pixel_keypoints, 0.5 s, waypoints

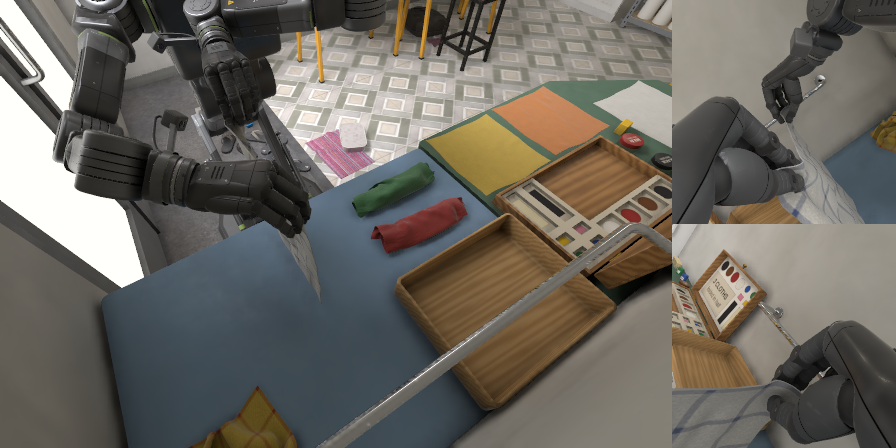R -58 -15 456, 59 49 64, 80 -30 -51, 0, tips 16 41 123, 21 55 125, 4 56 125, -12 52 122, -27 54 109. L -184 -187 578, 25 93 28, -27 -21 94, 0, tips 17 -39 127, 22 -52 126, 4 -46 124, -13 -47 122, -27 -49 109. Base. Camera 663, -2 -57 -82

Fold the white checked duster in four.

R402407542459486537472478533t500506498i500497499m500498499r500501500l500501500 L382243530404348532404346524t499486496i499508497m500501499r500500500l500500500 B500500500
